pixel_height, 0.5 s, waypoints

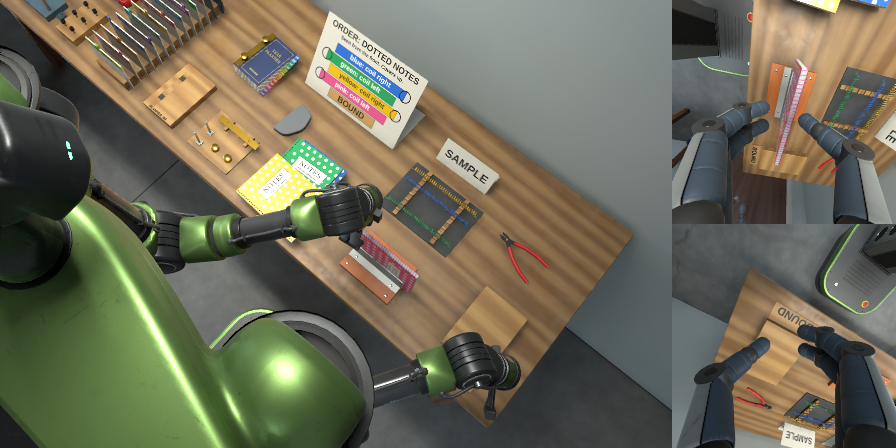R 283 1173 99, 0 100 0, -99 0 11, 30, tips 0 -24 146, 12 23 146, -12 23 147. L 45 1118 399, 3 100 -5, 57 3 82, 32, tips 0 25 145, 12 -24 146, -12 -24 147. Base. Camera 1336, -1 94 35, 100 1 0

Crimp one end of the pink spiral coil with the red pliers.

R479376163500500500501t500500500i500500500m500500500 L366231218506515503501t500500500i500500500m500500500 B500500500
